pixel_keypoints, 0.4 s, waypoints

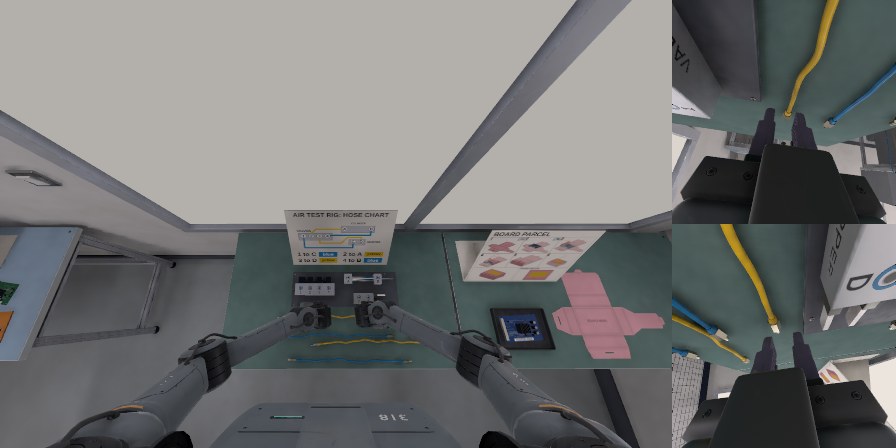R 227 375 933, 60 28 75, -2 -93 36, 24. L -177 380 931, -60 29 75, 0 93 -36, 24. Base. Head 0 69. Camera 1046, 0 -36 -93

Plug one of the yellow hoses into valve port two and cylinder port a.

R541642491555649493554631493 L472643491457651492458634492 B500500500 E500500
